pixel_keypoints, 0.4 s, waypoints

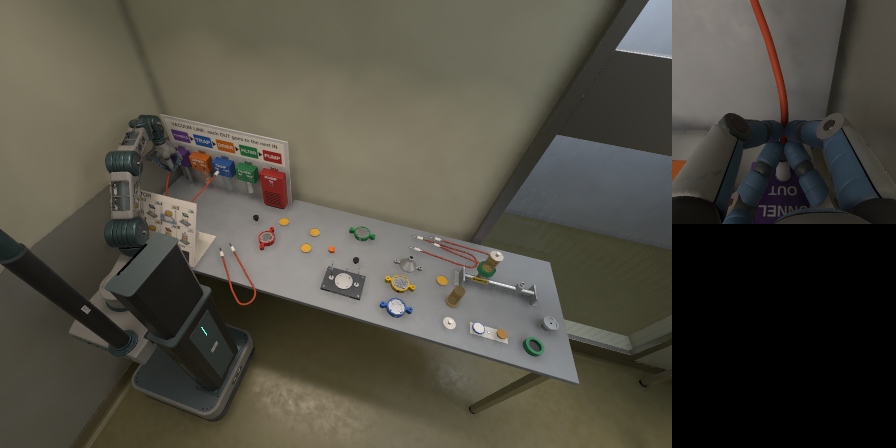R -841 -292 1545, -4 60 80, -51 -70 50, 8, tips 0 -14 158, 14 0 157, 0 13 156, -13 0 155. Base. Camera 1183, 6 -66 -75

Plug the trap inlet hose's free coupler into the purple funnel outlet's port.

R327386498337419493335409504t500482500i518500500m500519502r481500503 B500500501
